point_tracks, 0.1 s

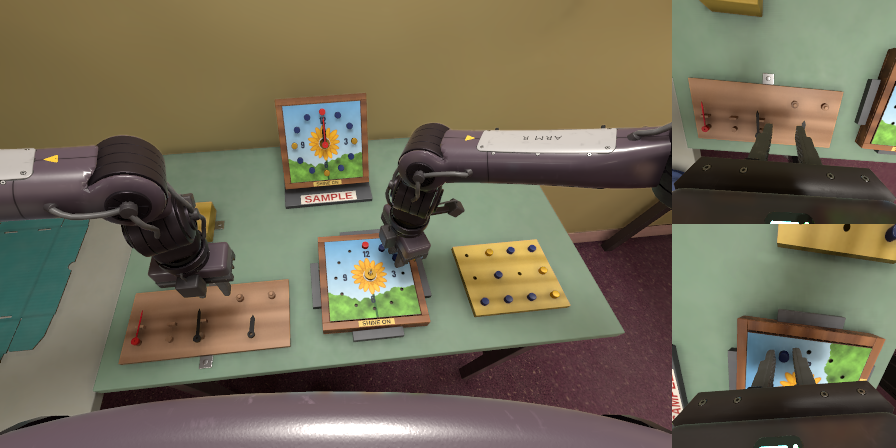R 129 67 695, 0 56 83, 31 79 -53, 24. L -216 116 581, 0 55 83, 99 -9 5, 32. Base. Head 0 56. Camera 659, 0 -56 -83
0: (405.7, 223.0, 0.596)
1: (391.6, 246.1, 0.707)
2: (400.0, 263.5, 0.684)
10: (187.2, 256.7, 0.481)
11: (227.8, 287.0, 0.582)
12: (197.9, 289.9, 0.579)
base: (0.000, 0.000, 0.000)
head: (-0.002, 0.978)

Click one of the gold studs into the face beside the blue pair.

0: (407.6, 219.9, 0.587)
1: (393.0, 243.6, 0.699)
2: (401.5, 261.2, 0.675)
10: (187.3, 256.7, 0.481)
11: (227.8, 287.0, 0.582)
12: (198.0, 289.9, 0.579)
head: (-0.001, 0.978)
